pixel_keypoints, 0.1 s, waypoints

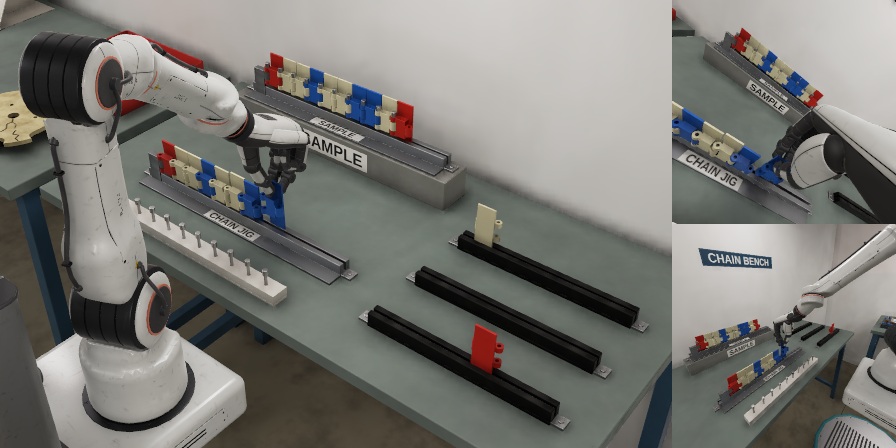R -119 -76 1724, 7 77 63, 65 -52 55, 0, tips 21 55 176, 33 76 178, 9 76 178, -14 61 79, -31 59 72. Base. Camera 1097, -2 -80 -60

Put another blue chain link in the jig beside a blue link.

R429362501432446500441435502t500511497i499496498m500495498r500500500l501499500 B500500500
